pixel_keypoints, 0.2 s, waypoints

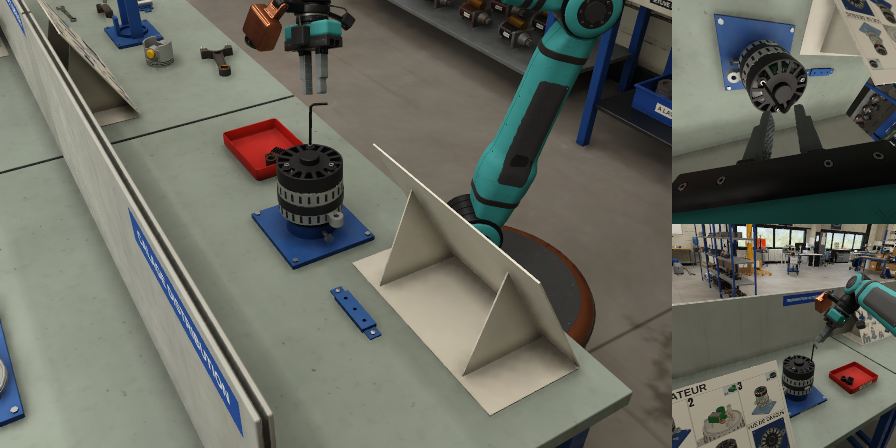R -42 -265 1328, 2 99 13, 76 6 -65, 26. Base. Camera 894, -1 -79 -61

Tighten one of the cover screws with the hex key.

R481203479474297498486302494 B500500500
